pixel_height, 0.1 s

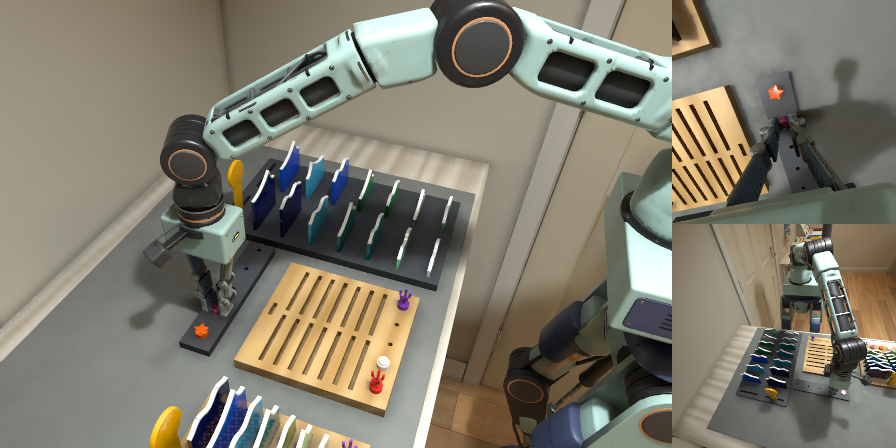R -164 642 555, 0 100 1, -95 0 33, 17. Base. Camera 688, 2 65 76, 100 -4 0

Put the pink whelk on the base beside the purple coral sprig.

R215296057500500500483
